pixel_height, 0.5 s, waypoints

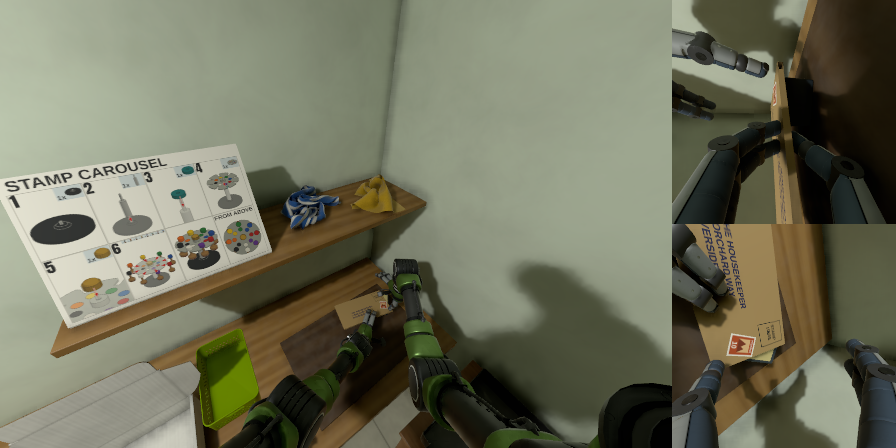R 214 807 621, -21 79 58, -27 -62 74, 126, tips 0 -75 146, 12 74 146, -12 74 146. L 152 884 553, 38 20 90, -8 98 -18, 2, tips 0 10 145, 12 -10 147, -12 -9 146. Base. Camera 945, 0 58 81, 100 0 0

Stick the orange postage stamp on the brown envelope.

R384290138t500500500i500500500 L370314061499500500498t500481490i500518491m500512495 B500500500
